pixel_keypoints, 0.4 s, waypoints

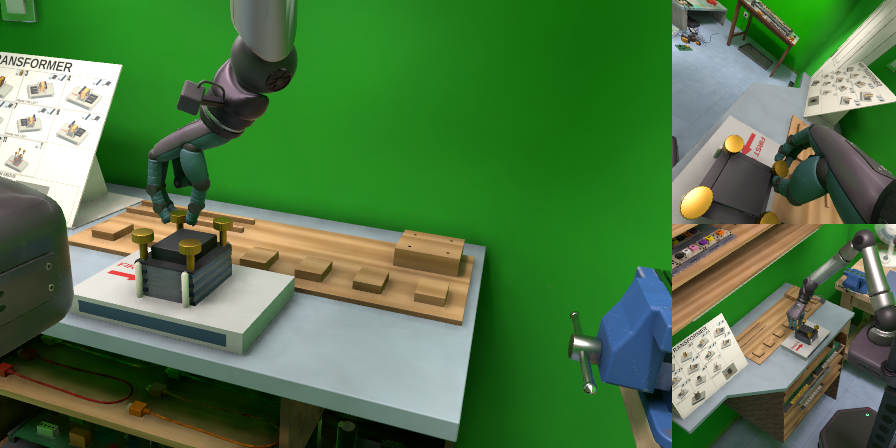R -207 -14 730, -7 94 34, -92 -19 35, 17, tips 14 30 124, 24 62 125, 7 62 125, -9 40 61, -21 40 55. Base. Camera 361, 6 -94 -34

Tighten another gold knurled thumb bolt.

R342350497344489492345480503t505524492i498488496m499488495r499501497l500500498 B499499500
